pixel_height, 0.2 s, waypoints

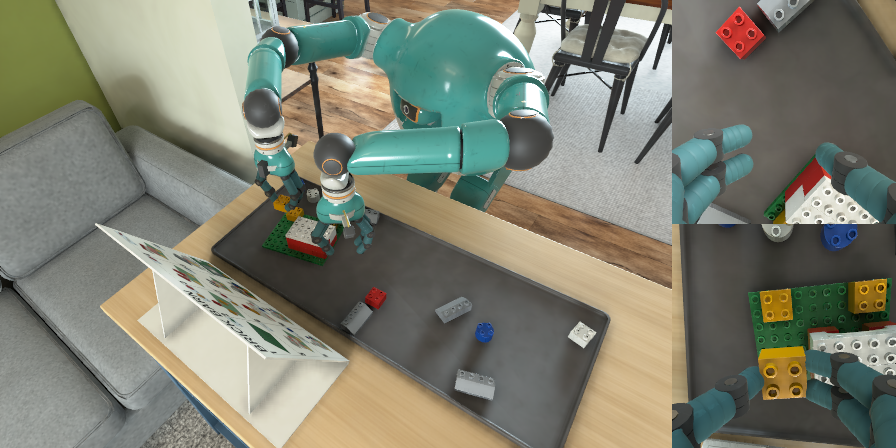R -178 664 718, -1 100 0, 89 1 -46, 25, tips 0 -22 145, 12 20 146, -12 21 145. L -39 681 583, 0 100 -1, -99 0 -16, 44, tips 0 31 146, 12 -31 146, -12 -30 146. Base. Camera 775, -6 72 69, 100 8 0

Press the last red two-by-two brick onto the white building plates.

R300205107500501500485t500531485i500474488m500477491 L359262086501545499501t500500500i500500500m500499501 B500500500
